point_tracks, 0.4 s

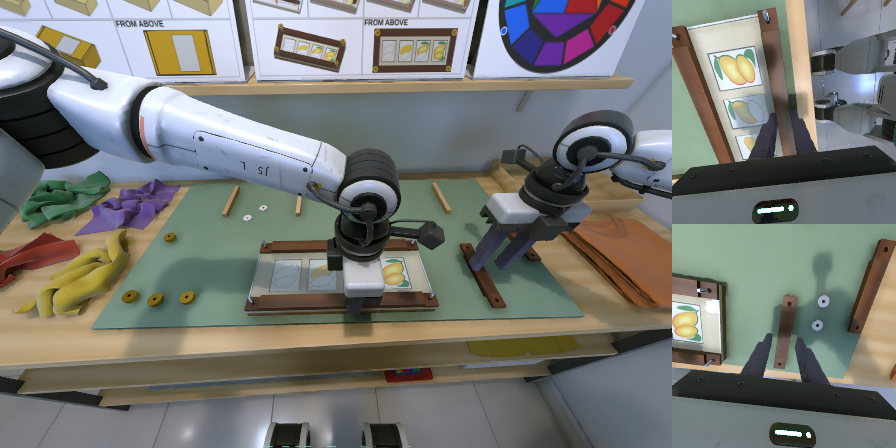R 314 80 460, 0 70 72, 100 -2 2, 43. L 32 141 419, -1 69 72, 2 72 -69, 25. Base. Head 0 46. Camera 442, 0 -70 -72
0: (523.0, 220.6, 0.374)
1: (472.8, 262.2, 0.459)
2: (503.2, 261.5, 0.461)
10: (356.9, 261.6, 0.333)
11: (353.0, 310.2, 0.403)
12: (351.1, 287.2, 0.435)
base: (0.000, 0.000, 0.000)
head: (0.001, 0.798)

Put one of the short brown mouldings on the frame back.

0: (515.8, 228.7, 0.389)
1: (468.4, 267.5, 0.474)
2: (497.9, 266.8, 0.475)
10: (357.0, 262.2, 0.333)
11: (352.6, 309.0, 0.406)
12: (351.0, 289.5, 0.432)
